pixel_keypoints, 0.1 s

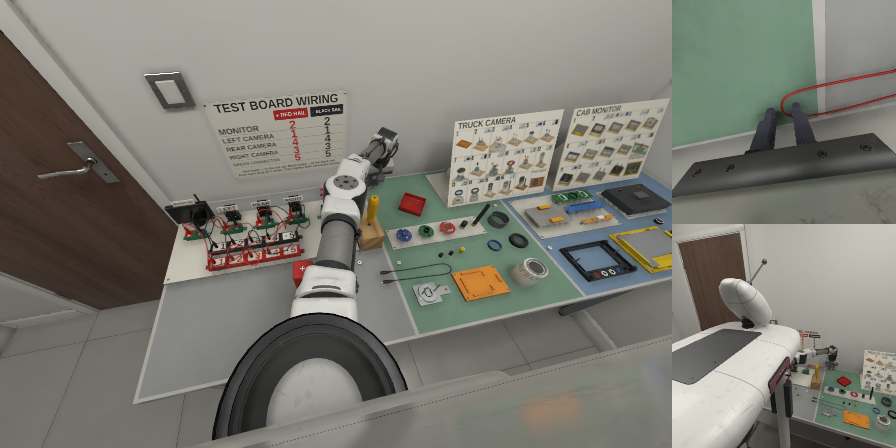R 152 -170 948, -4 46 89, -98 14 -12, 23. Base. Head -11 52. Camera 658, 0 -61 -79

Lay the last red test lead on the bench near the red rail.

R542408502537437500534438503 B500500500 E500500
